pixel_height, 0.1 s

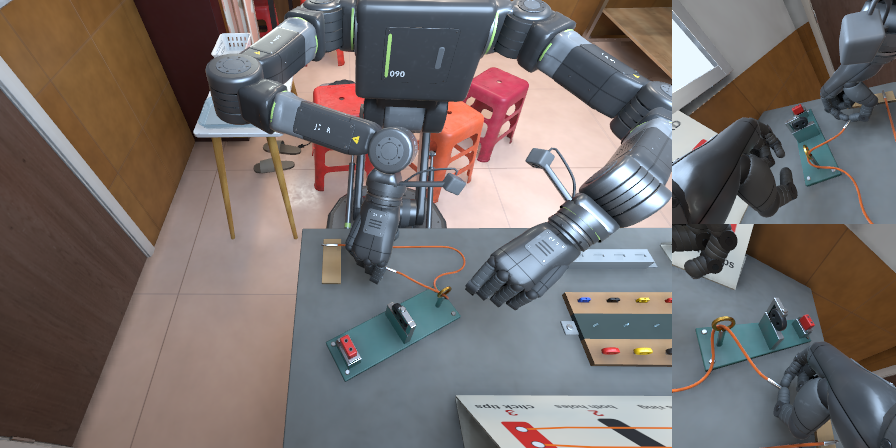R 70 562 319, 8 100 1, -40 4 -92, 0, tips 17 38 106, 19 52 108, 6 45 62, -10 43 56, -22 42 50. L 211 496 248, -29 96 -3, 79 26 56, 6, tips 18 -32 106, 18 -62 108, 7 -43 74, -10 -40 66, -21 -39 59. Base. Camera 593, -2 80 60, 100 2 0

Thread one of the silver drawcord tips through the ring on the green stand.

R368270013499489509500t501505497i501494496m500500500r500500500l500500500 L478286097500500500501t500500500i500501500m500500499r500500500l500500500 B500500500
